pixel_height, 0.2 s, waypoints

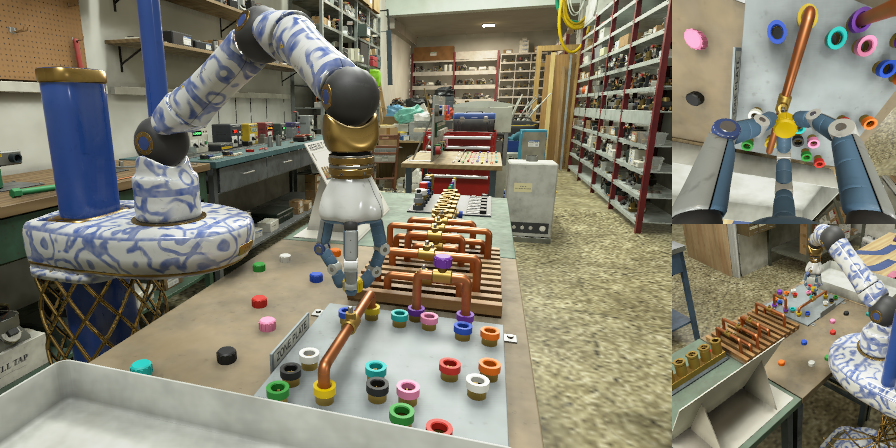R 20 240 625, 0 100 0, 84 -1 -54, 20, tips 0 -17 146, 17 10 146, -16 9 146. Base. Camera 338, 0 24 97, 100 1 0

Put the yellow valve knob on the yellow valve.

R349286087499500498486t500514493i483489490m518490489 B500500500
